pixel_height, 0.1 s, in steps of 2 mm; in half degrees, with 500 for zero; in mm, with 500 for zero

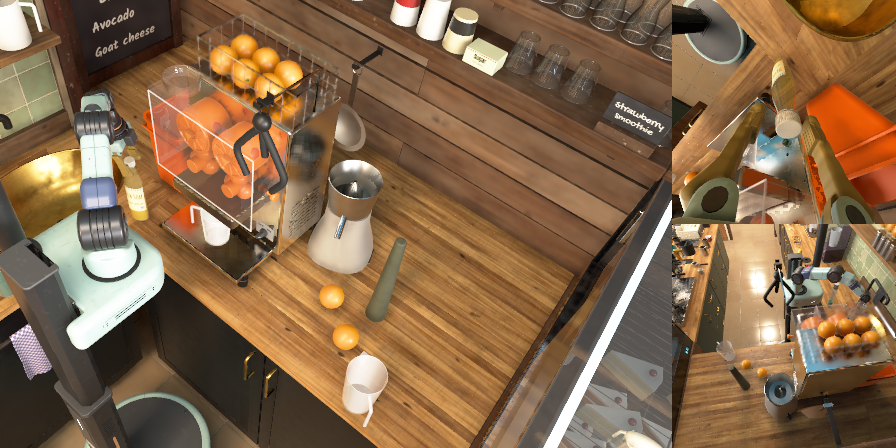R -408 1137 1121, 16 98 9, 10 -10 99, 46. Camera 2264, 10 76 65, 99 -13 0

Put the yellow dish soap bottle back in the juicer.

R130163561501497484500
